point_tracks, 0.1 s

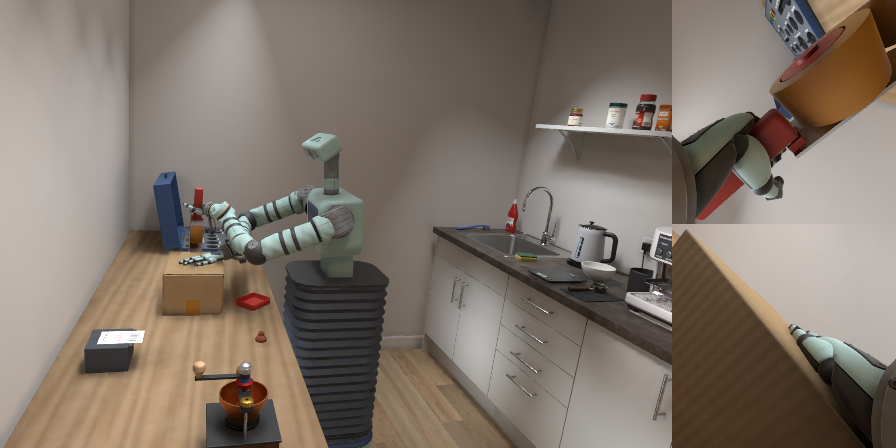R -515 195 1827, -46 88 -8, -68 -41 -60, 25, tips 45 87 62, 22 120 82, 3 129 86. L -620 -60 1988, -100 -2 -3, 2 27 -96, 0, tips -12 -21 96, 16 -27 68, 5 -27 66. Base. Camera 733, 9 -97 -21
0: (214.3, 246.4, 1.837)
1: (204.1, 276.6, 1.841)
2: (194.0, 272.5, 1.814)
3: (0.045, 0.087, 0.062)
4: (0.022, 0.120, 0.082)
5: (0.003, 0.129, 0.086)
10: (213.9, 209.0, 1.991)
11: (183.9, 209.0, 1.978)
12: (185.3, 207.8, 1.997)
13: (-0.012, -0.021, 0.096)
14: (0.016, -0.027, 0.068)
15: (0.005, -0.027, 0.066)
base: (0.000, 0.000, 0.000)

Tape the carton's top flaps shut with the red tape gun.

0: (213.9, 248.1, 1.838)
1: (203.7, 278.2, 1.844)
2: (194.0, 274.4, 1.818)
3: (0.047, 0.086, 0.063)
4: (0.021, 0.116, 0.086)
5: (0.003, 0.126, 0.089)
10: (213.8, 209.0, 1.986)
11: (183.7, 209.2, 1.973)
12: (185.1, 208.0, 1.992)
14: (0.016, -0.028, 0.062)
15: (0.004, -0.028, 0.058)
